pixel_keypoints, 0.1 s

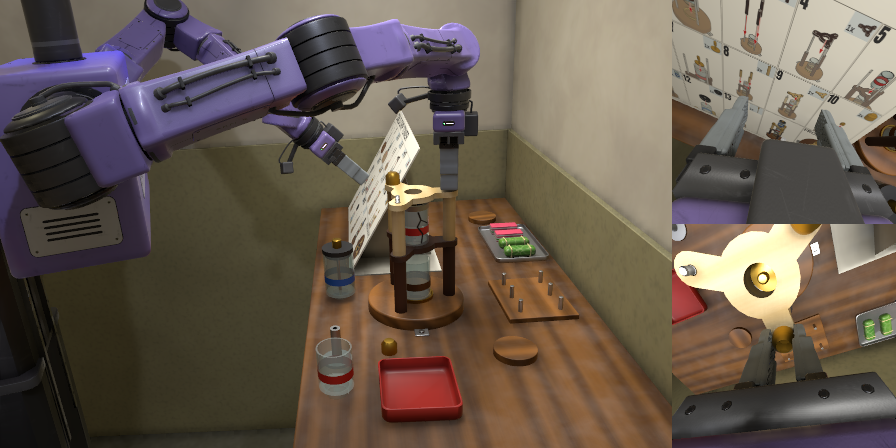R 194 -75 999, 7 93 36, 20 -36 91, 23. L 43 -115 1280, 73 55 39, 24 33 -91, 80. Camera 541, -7 -93 -36

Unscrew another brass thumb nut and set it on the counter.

R611329501615437506607430496 L478371500
